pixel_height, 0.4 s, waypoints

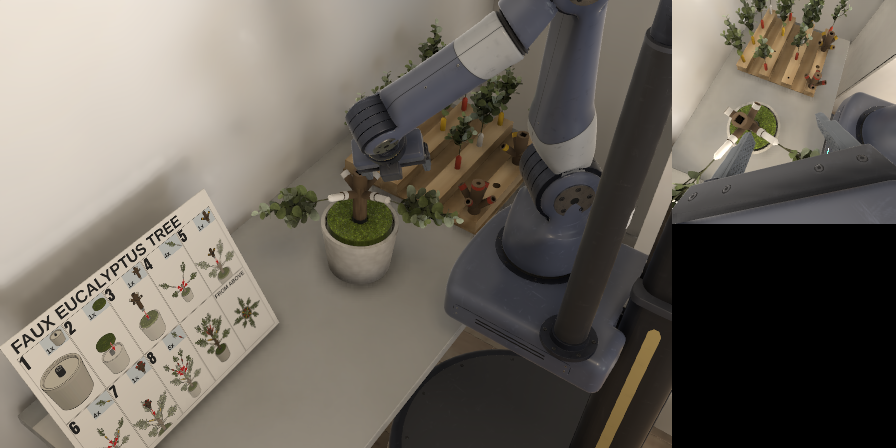R 101 877 1014, 22 82 53, 97 -23 -4, 89. Base. Camera 1173, 0 71 71, 100 1 0

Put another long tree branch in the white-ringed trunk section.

R394145285494574528500 B500500500
